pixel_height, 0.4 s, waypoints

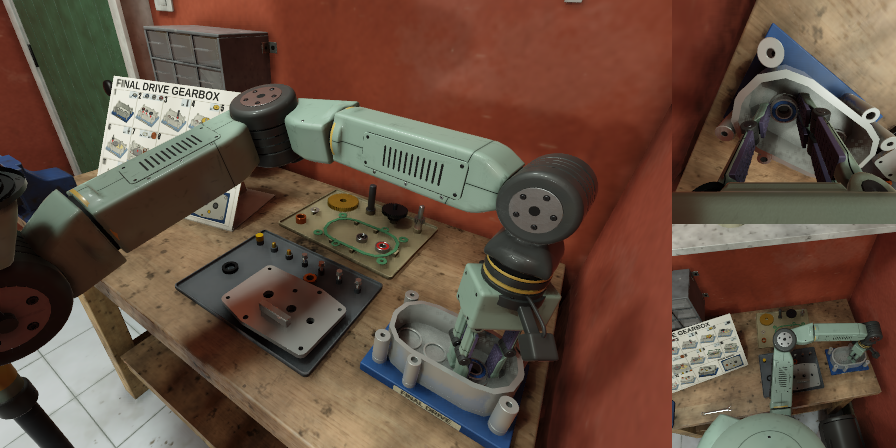R 197 386 276, 0 100 0, -100 0 1, 34. Base. Camera 432, 2 54 84, 100 -4 0

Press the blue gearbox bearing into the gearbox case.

R473366043499500500492 B500500500
